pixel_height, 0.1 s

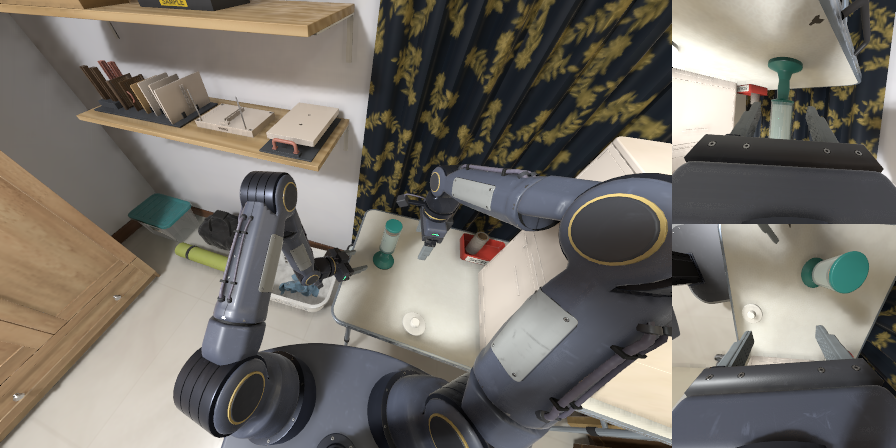R 249 534 379, 0 100 0, 19 0 98, 90. L 82 722 430, 77 45 44, -50 0 87, 66. Base. Camera 841, 0 77 64, 100 0 0

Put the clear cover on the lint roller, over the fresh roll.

done
